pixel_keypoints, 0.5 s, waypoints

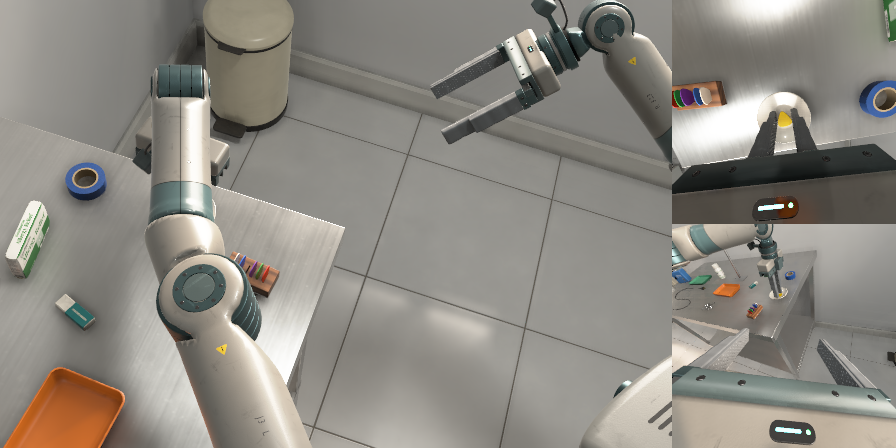R 168 -174 1265, -85 43 30, -3 -60 80, 128. L -240 -20 1313, -12 61 78, -93 -34 12, 26. Camera 1132, 10 -54 -84

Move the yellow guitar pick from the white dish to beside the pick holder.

R679273499614367499602296499 L347401496337470496361484496
